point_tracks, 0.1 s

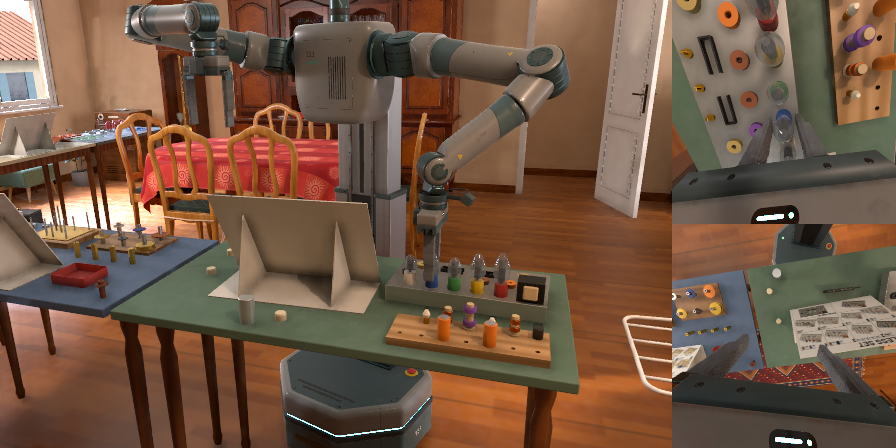R -333 -275 1463, 2 96 30, 81 15 -56, 128. L 234 118 1347, 2 95 30, -38 28 -88, 42. Base. Camera 1394, -2 -96 -29
0: (206.1, 73.6, 1.428)
1: (191.7, 118.7, 1.505)
2: (229.8, 121.5, 1.422)
10: (431.8, 224.5, 1.311)
11: (427.4, 275.7, 1.320)
12: (433.2, 266.6, 1.374)
base: (0.000, 0.000, 0.000)

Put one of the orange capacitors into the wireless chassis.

10: (432.0, 221.3, 1.310)
11: (427.7, 272.6, 1.318)
12: (433.5, 263.6, 1.373)
